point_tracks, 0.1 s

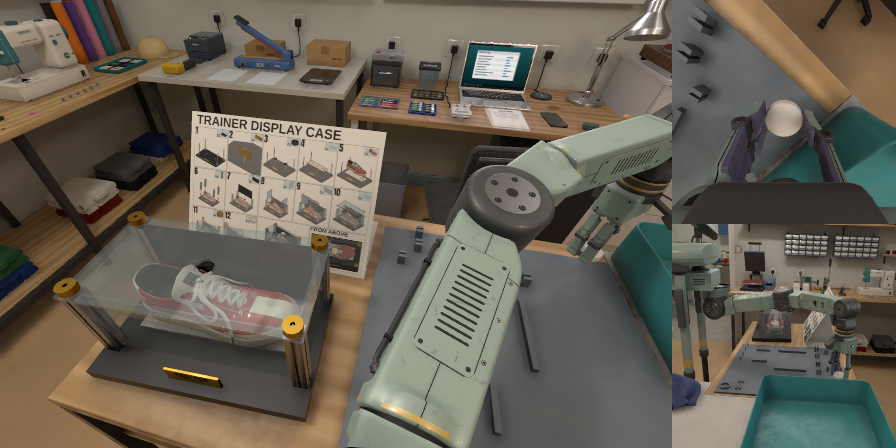R 514 45 638, 0 75 67, 90 -29 32, 45. Base. Head 9 41. Camera 534, 0 -75 -66
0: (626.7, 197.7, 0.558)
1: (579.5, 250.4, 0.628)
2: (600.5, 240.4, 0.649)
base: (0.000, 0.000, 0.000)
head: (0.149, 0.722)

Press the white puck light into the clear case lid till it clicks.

0: (613.7, 186.1, 0.535)
1: (568.0, 241.8, 0.605)
2: (587.1, 233.1, 0.623)
